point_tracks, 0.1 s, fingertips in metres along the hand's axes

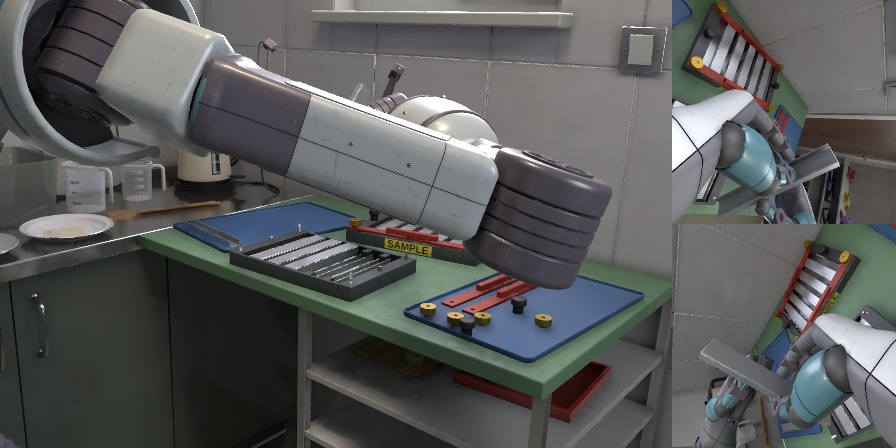R 9 -158 1339, -66 -19 73, 59 47 65, 24, tips 22 35 153, 30 80 154, 6 80 155. L 20 -202 1376, 70 21 -68, -53 -49 -69, 6, tips 21 -44 153, 30 -70 155, 6 -72 154. Base. Camera 477, 2 -96 -27
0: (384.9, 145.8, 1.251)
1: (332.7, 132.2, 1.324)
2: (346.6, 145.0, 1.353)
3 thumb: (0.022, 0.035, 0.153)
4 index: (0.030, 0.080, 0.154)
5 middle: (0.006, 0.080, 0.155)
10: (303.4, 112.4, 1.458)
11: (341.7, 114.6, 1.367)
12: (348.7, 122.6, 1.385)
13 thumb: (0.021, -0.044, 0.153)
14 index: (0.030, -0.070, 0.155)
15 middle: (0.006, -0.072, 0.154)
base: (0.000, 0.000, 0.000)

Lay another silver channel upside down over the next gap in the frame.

0: (386.3, 146.1, 1.248)
1: (336.2, 134.6, 1.326)
2: (345.6, 143.2, 1.346)
3 thumb: (0.023, 0.044, 0.151)
4 index: (0.030, 0.076, 0.153)
5 middle: (0.006, 0.076, 0.153)
10: (302.6, 112.2, 1.459)
11: (340.8, 114.5, 1.369)
12: (347.8, 122.4, 1.387)
13 thumb: (0.021, -0.045, 0.153)
15 middle: (0.006, -0.072, 0.155)
